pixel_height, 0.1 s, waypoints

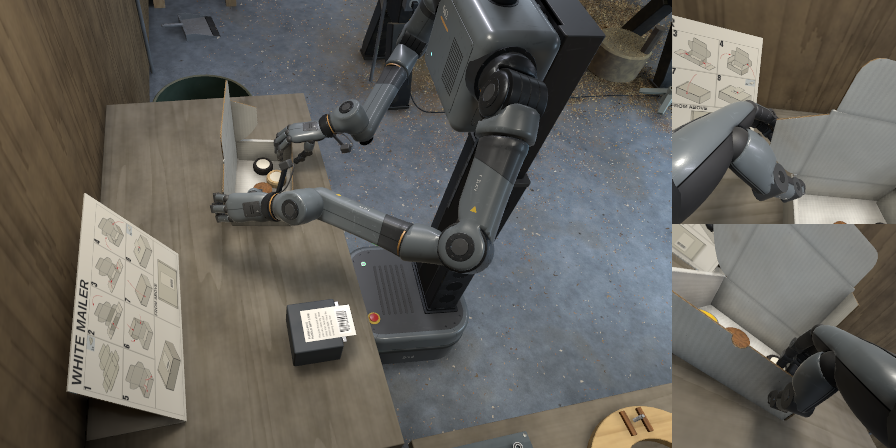R -29 1043 1038, -34 94 -2, -94 -34 -6, 32, tips 17 22 124, 26 71 125, 6 71 125, -15 72 121. L -145 939 791, -27 65 72, 94 -1 35, 65, tips 17 -6 123, 27 -87 124, 6 -87 124, -16 -87 121. Base. Camera 1105, 8 79 61, 99 -10 0

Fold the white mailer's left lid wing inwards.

R288156062t500500500i500500500m500500500r500500500 L235196165499500500499t500500500i500500500m500500500r500500500 B500500500
